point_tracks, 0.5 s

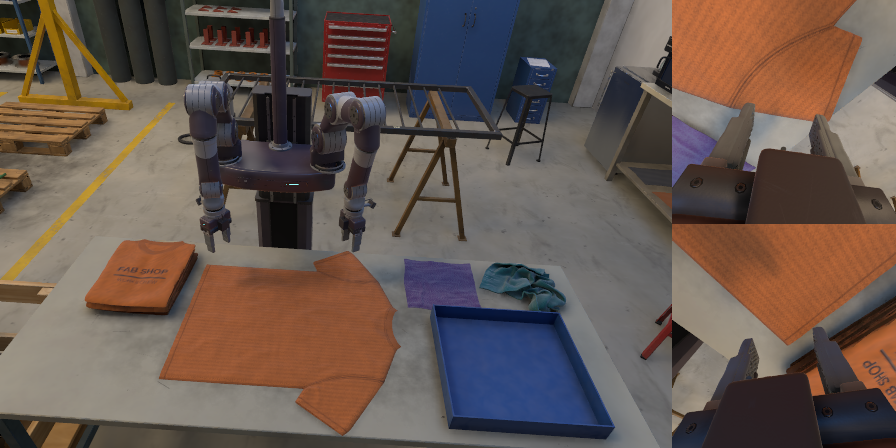R -403 66 1546, -4 81 59, -57 46 -68, 60. L 52 66 1602, -5 81 58, -49 -53 69, 60. Base. Camera 1952, 5 -81 -58
0: (214.0, 213.6, 1.476)
1: (226.4, 236.7, 1.573)
2: (209.1, 248.1, 1.519)
10: (352.0, 213.9, 1.532)
11: (343.8, 235.5, 1.629)
12: (355.4, 248.0, 1.574)
base: (0.000, 0.000, 0.000)

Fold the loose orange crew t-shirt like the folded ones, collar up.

0: (206.5, 220.5, 1.512)
1: (214.9, 242.8, 1.609)
2: (205.3, 254.1, 1.555)
10: (349.9, 214.2, 1.600)
11: (345.8, 235.3, 1.697)
12: (349.9, 246.5, 1.643)
